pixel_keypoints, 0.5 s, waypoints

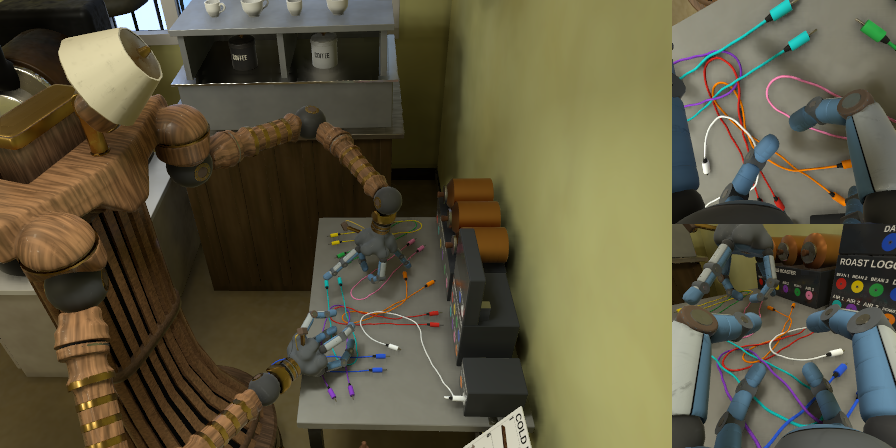R 13 300 1565, 70 -44 57, 51 86 4, 76, tips 0 -48 179, 48 0 179, 0 48 179, -48 0 179. L 100 161 1749, -18 81 56, -38 -58 72, 24, tips 0 21 163, 144 0 160, 0 -22 163, -146 0 157. Base. Camera 1328, -5 -77 -64

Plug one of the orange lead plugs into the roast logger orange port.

R473691501494631501513678500t500500500i500500500m500500500r500500500 L571500517562538518577547522t500501500i504500496m500499499r500500500 B500500500
